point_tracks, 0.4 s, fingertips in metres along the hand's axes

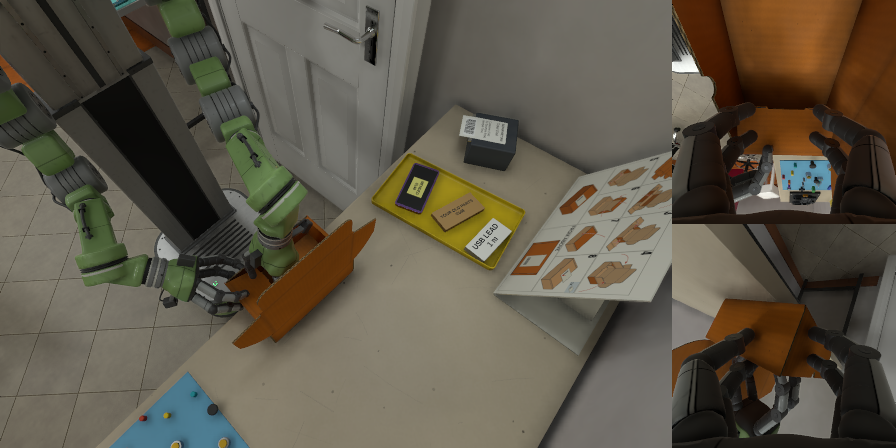R -208 133 774, 87 24 43, -23 -58 78, 59, tips 19 -40 146, 18 35 146, -18 36 147, -18 -38 146. L -132 120 745, -16 65 74, 70 61 -38, 64, tips 19 40 147, 18 -40 146, -18 -40 147, -18 40 147. Base. Camera 1578, -4 -50 -87
0: (179.3, 275.4, 0.721)
1: (238.8, 298.7, 0.743)
2: (237.9, 272.4, 0.804)
3 thumb: (0.019, -0.040, 0.146)
4 index: (0.018, 0.035, 0.146)
5 middle: (-0.018, 0.036, 0.147)
6 ring: (-0.018, -0.038, 0.146)
10: (273.3, 246.2, 0.655)
11: (284.5, 294.9, 0.729)
12: (258.8, 267.9, 0.760)
13 thumb: (0.019, 0.040, 0.147)
14 index: (0.018, -0.040, 0.146)
15 middle: (-0.018, -0.040, 0.147)
16 ring: (-0.018, 0.040, 0.147)
base: (0.000, 0.000, 0.000)

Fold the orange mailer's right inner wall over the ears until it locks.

0: (178.2, 289.7, 0.746)
1: (238.7, 302.1, 0.751)
2: (237.6, 274.4, 0.814)
3 thumb: (0.018, -0.039, 0.146)
4 index: (0.018, 0.039, 0.146)
5 middle: (-0.018, 0.039, 0.147)
10: (272.0, 257.1, 0.677)
11: (283.1, 303.4, 0.750)
12: (258.0, 276.8, 0.782)
14 index: (0.018, -0.040, 0.147)
16 ring: (-0.018, 0.039, 0.147)
